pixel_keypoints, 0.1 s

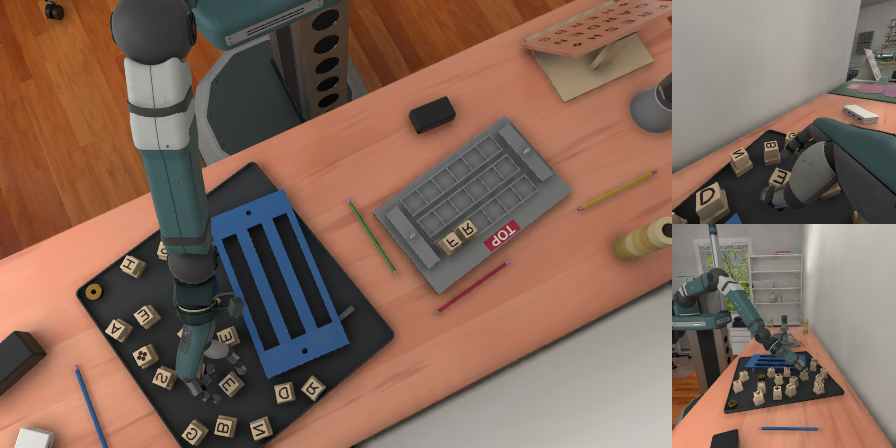R -188 274 1004, 50 63 59, -66 72 -21, 31, tips 15 15 125, 15 78 126, 7 44 74. Base. Camera 1849, 0 -24 -97

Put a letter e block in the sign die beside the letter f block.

R345682500402716500379754499t500500500m500500500
